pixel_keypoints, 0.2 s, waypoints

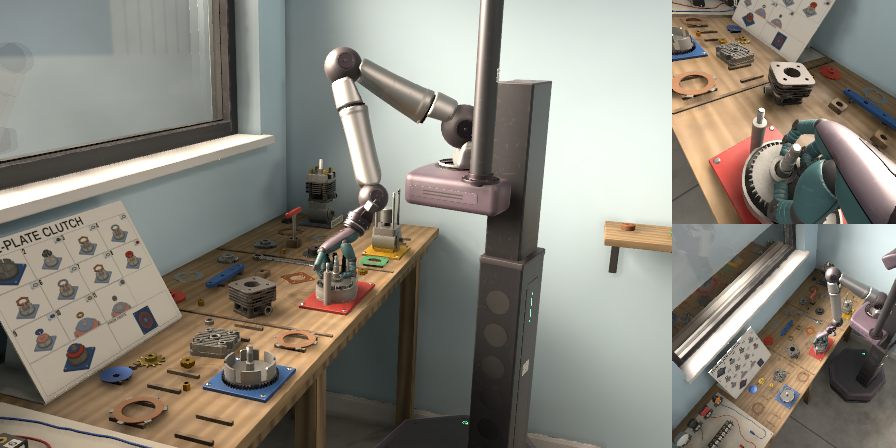R 1 142 1667, 7 99 -12, -99 6 -14, 16, tips 16 26 106, 25 67 109, 6 45 62, -10 43 56, -22 42 51. Base. Camera 618, 1 -97 -26

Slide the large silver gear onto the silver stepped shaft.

R496515500504587499495588501t505521491i497478487m500500500r500499500l501500500 B500500500
